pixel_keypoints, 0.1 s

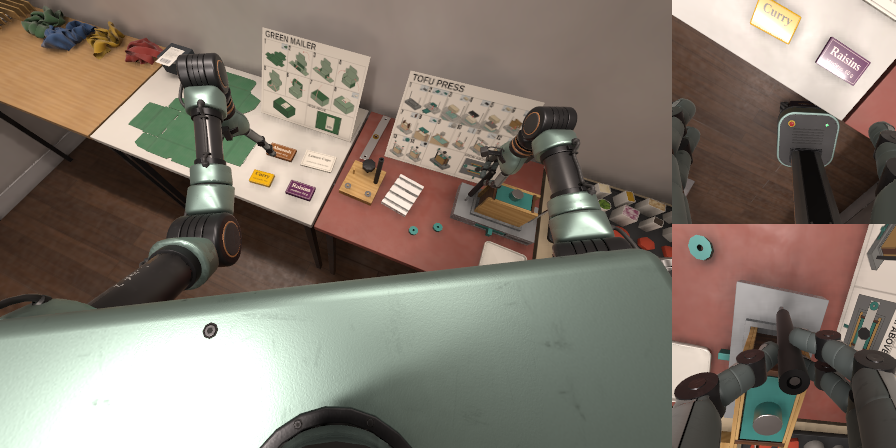R 460 -138 768, 1 34 94, 14 -93 33, 6, tips 0 -11 145, 12 12 146, -12 12 146. L -252 -192 699, 0 40 92, 99 -10 4, 126, tips 0 75 145, 12 -74 147, -12 -74 147. Base. Camera 832, 0 -39 -92

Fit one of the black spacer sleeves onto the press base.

R669405534646440531645434527t500514494i500489495m500488495 L391345500 B500500500
